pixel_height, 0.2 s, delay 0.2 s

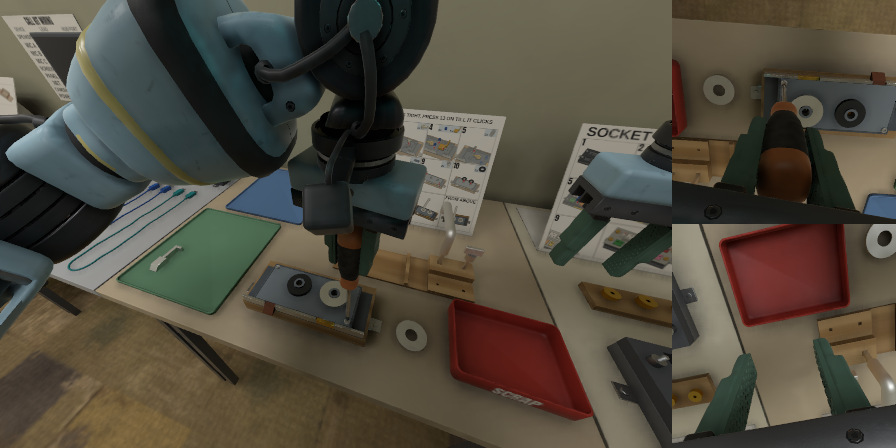R 310 210 181, 0 100 0, -95 0 30, 46. L 17 204 178, 1 100 1, -89 1 46, 29. Base. Camera 419, 0 65 76, 100 0 0

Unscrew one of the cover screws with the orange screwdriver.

R588258209500500500501 L350259212501575501471 B500500500
